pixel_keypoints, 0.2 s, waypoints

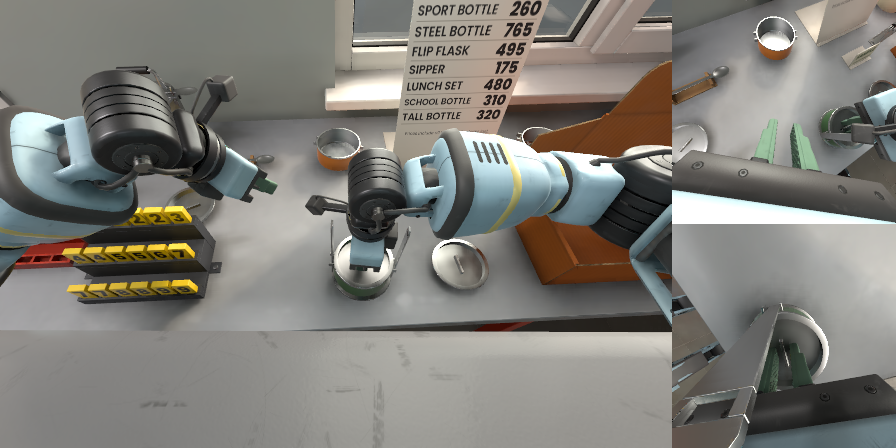R 50 65 523, 0 54 84, 11 -84 53, 17. L -119 -68 457, 33 11 94, 77 53 -34, 20. Base. Camera 534, 0 -54 -84

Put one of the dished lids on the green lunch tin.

R532499498525566495526535501 L370400500 B500500500
